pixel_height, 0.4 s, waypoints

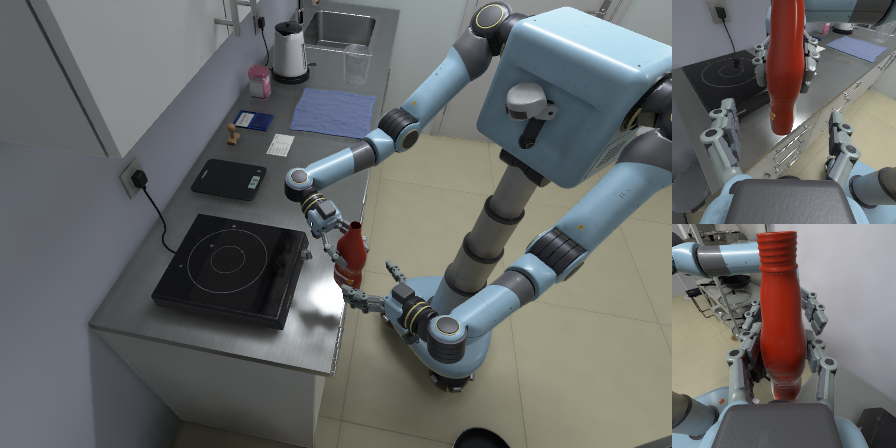R 74 699 506, 59 22 -78, -80 0 -61, 47. L 101 725 471, -57 31 76, 80 0 60, 104. Camera 916, 4 76 65, 100 -5 0

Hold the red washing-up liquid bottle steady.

R353257218499500500491 L358271183
